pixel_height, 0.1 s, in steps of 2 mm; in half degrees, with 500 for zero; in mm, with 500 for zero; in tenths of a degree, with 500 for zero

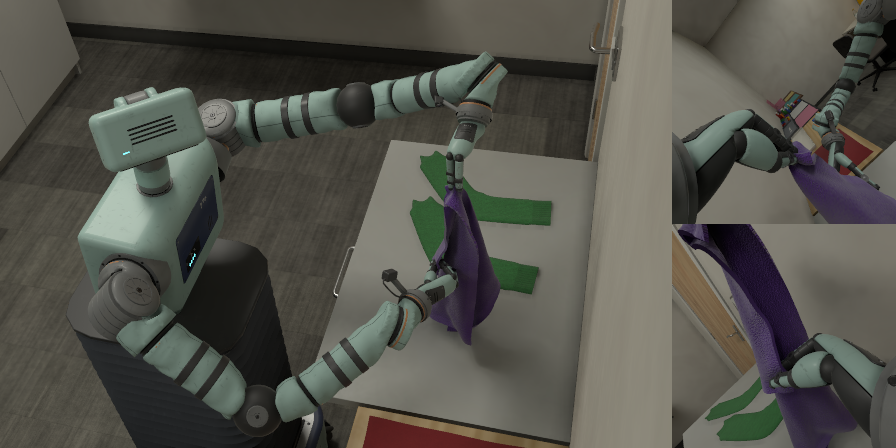R 77 1286 1084, -1 30 95, 100 0 1, 0, tips 13 33 106, 18 44 106, 4 44 107. L 111 1085 1100, -12 94 -33, 31 35 89, 0, tips 12 -33 105, 18 -40 105, 3 -41 105. Base. Camera 2320, -7 73 68, 100 10 0

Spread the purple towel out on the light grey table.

R437264520495502496500t504538480i497476487m500486492 L454183618498494499500t505467482i496521488m502512493 B500500500
